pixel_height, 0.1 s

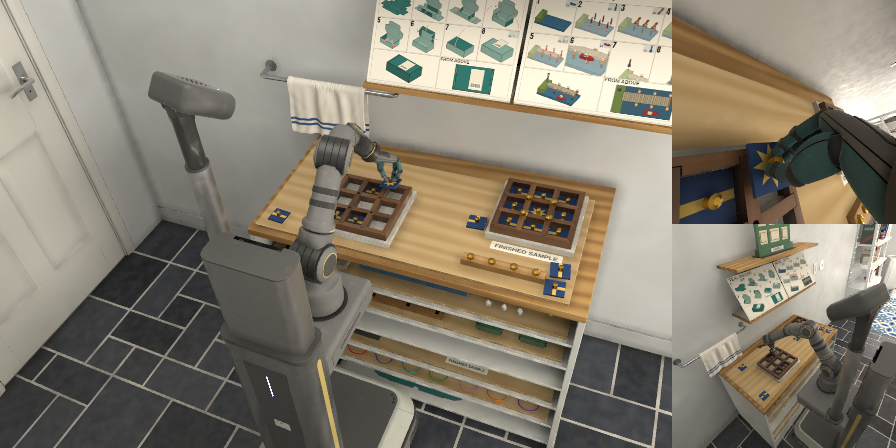R 36 1250 1523, 4 99 -10, 97 -1 26, 7, tips 13 29 105, 17 48 106, 3 48 105. Base. Camera 1341, -7 68 73, 99 11 0

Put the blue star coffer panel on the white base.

R371186093488492497493t500505499i500496499m500499499 B500500500
